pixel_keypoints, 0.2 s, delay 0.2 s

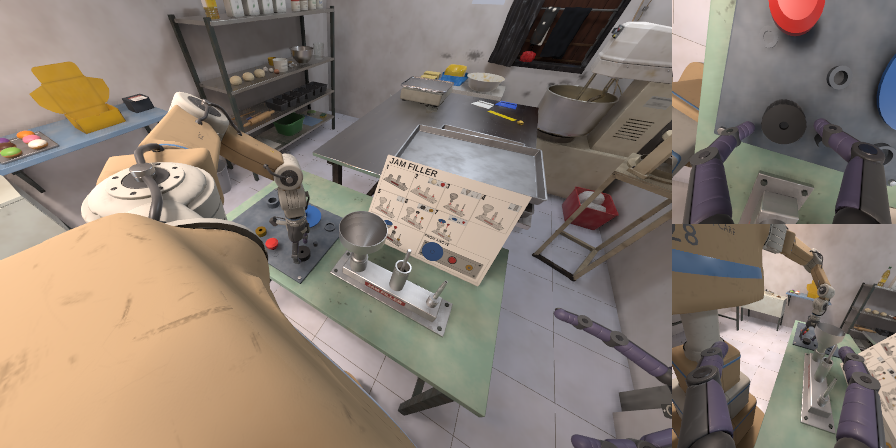R 310 192 288, -91 -18 37, 36 -78 51, 126, tips 0 -74 146, 0 74 147. L -117 89 765, 0 69 73, 17 -72 68, 69, tips 0 43 146, 0 -43 146. Base. Head 54 47. Camera 1438, 0 -69 -73

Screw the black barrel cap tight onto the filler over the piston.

R870791500750829501729637500 L461507515468526513461557513t500500500i500500500
